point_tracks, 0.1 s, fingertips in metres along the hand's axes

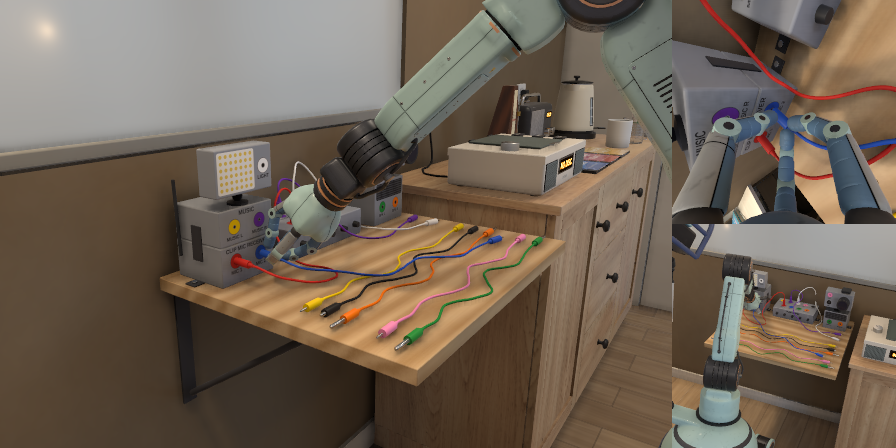R -101 45 930, -60 58 55, 48 81 -33, 12, tips 0 -17 147, 8 9 144, -9 10 144. Base. Camera 348, 0 -96 -28
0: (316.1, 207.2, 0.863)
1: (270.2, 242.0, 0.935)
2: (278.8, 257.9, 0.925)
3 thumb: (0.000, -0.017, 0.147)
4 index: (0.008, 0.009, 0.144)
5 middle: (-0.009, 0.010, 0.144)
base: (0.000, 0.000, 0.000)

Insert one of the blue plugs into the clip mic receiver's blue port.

0: (310.6, 207.1, 0.870)
1: (266.9, 244.2, 0.940)
2: (272.2, 254.1, 0.934)
4 index: (0.001, 0.002, 0.139)
5 middle: (-0.003, 0.003, 0.140)
